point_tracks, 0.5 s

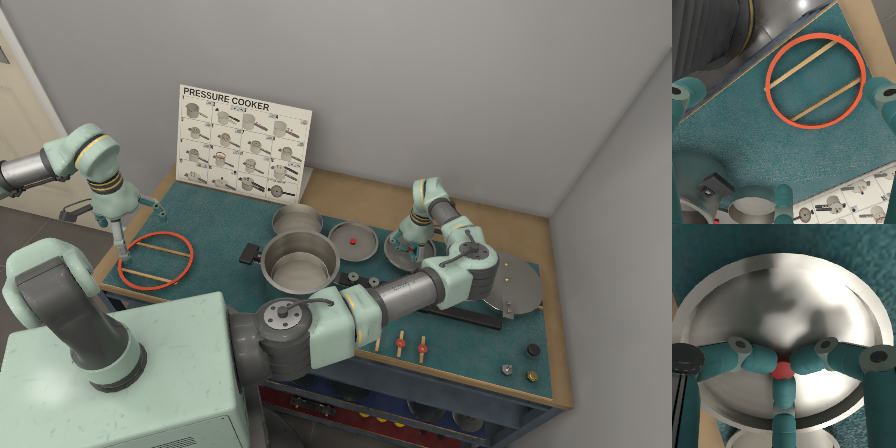R 210 81 1182, -7 64 76, -70 51 -50, 11, tips 0 -14 131, 11 7 132, -11 7 131. L -461 18 924, -7 64 76, -94 -29 16, 130, tips 0 73 147, 63 -36 147, -63 -37 147. Base. Camera 976, 7 -64 -76
0: (417.4, 224.3, 1.091)
1: (411.2, 248.1, 1.190)
2: (404.7, 254.0, 1.175)
3: (0.000, -0.014, 0.131)
4: (0.011, 0.007, 0.132)
5: (-0.011, 0.007, 0.131)
10: (111.9, 193.9, 0.833)
11: (101.7, 221.3, 0.936)
12: (159.4, 241.0, 0.912)
13: (0.000, 0.073, 0.147)
14: (0.063, -0.036, 0.147)
15: (-0.063, -0.037, 0.147)
base: (0.000, 0.000, 0.000)

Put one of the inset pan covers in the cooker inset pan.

0: (391.5, 207.1, 0.991)
1: (387.2, 234.6, 1.090)
2: (379.6, 241.0, 1.074)
3: (0.000, 0.006, 0.114)
4: (-0.015, -0.009, 0.102)
5: (0.015, -0.009, 0.103)
10: (111.8, 194.0, 0.832)
11: (101.5, 221.3, 0.936)
12: (159.4, 241.1, 0.912)
14: (0.063, -0.037, 0.147)
